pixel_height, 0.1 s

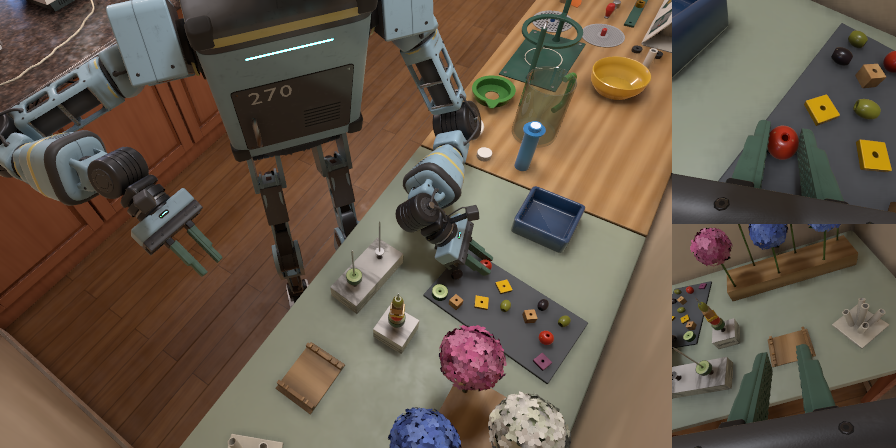R -269 680 434, 64 58 -51, -63 0 -78, 24. L 269 944 569, 74 62 -26, -34 0 -94, 26. Base. Camera 972, -6 80 59, 100 7 0

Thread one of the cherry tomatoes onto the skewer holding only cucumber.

L485257052500501500498 B500500500
